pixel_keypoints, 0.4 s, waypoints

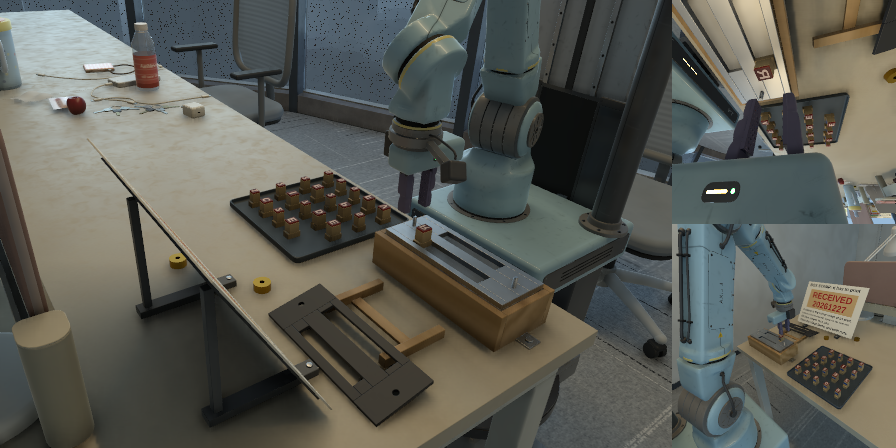R 100 -30 759, -4 87 49, -81 26 -52, 27. Camera 1211, 5 -87 -49

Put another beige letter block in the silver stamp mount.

R510323580519436573494446575
